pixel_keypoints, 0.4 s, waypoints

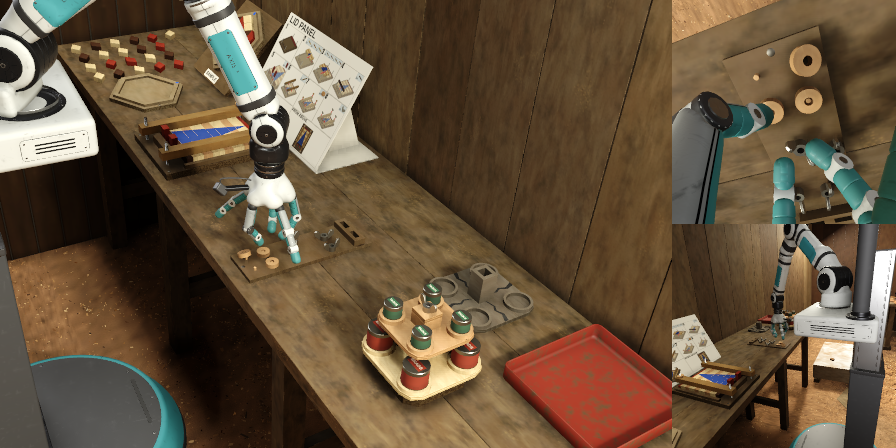R -139 21 1653, -5 83 56, 67 -39 64, 37, tips 0 -27 146, 112 -36 129, 15 22 147, -16 22 147, -113 -37 129. Base. Camera 1827, 5 -83 -56

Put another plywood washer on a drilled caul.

R427463529418541529436526526i500500500m500500500r500500500l500500501 B500500500
